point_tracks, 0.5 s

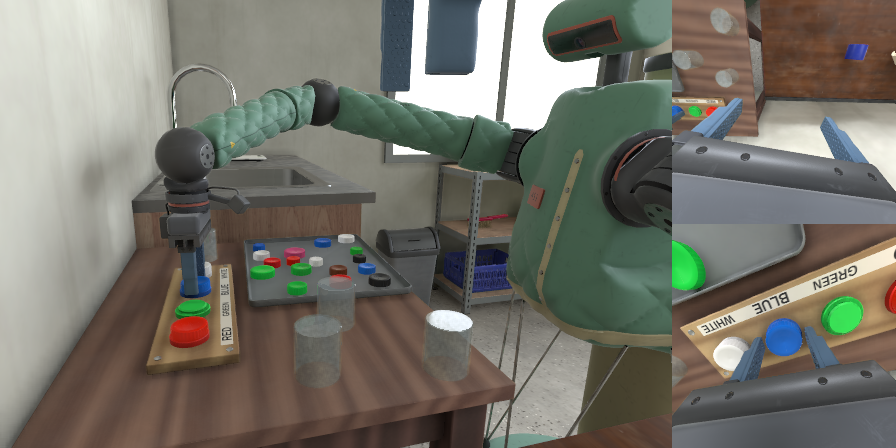R -239 94 708, -1 97 24, 13 24 -96, 57. L 47 -93 242, -1 97 24, 6 24 -97, 110. Camera 301, 1 -97 -24
0: (188.8, 209.3, 0.679)
1: (198.4, 270.6, 0.745)
2: (189.7, 287.4, 0.671)
10: (428.7, -188.1, 0.213)
11: (453.7, 42.4, 0.179)
12: (393.2, 74.0, 0.305)

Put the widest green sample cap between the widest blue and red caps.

0: (207.2, 189.3, 0.698)
1: (213.2, 250.9, 0.764)
2: (209.4, 264.9, 0.690)
10: (428.4, -188.0, 0.213)
11: (453.3, 42.6, 0.179)
12: (393.1, 74.0, 0.305)
